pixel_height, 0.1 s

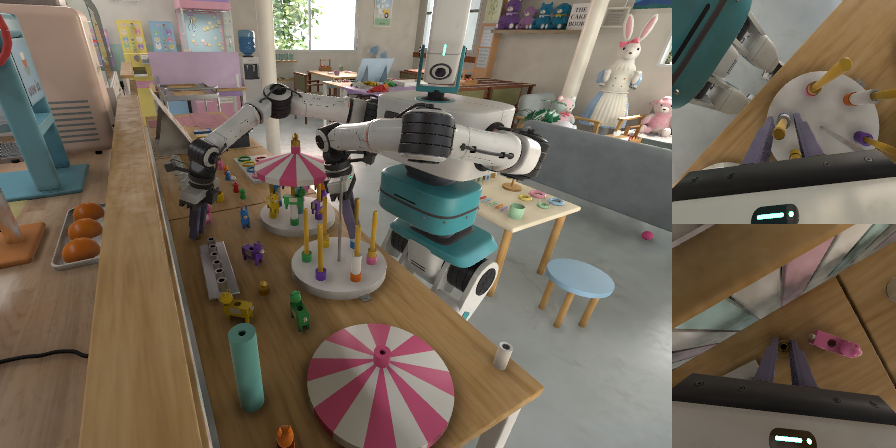R -406 529 893, -25 97 5, 18 0 98, 20. L 62 469 822, 26 96 -5, -18 0 -98, 36. Base. Camera 549, 1 48 88, 100 -2 0

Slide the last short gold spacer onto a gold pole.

R195228031500500500480 L354221103
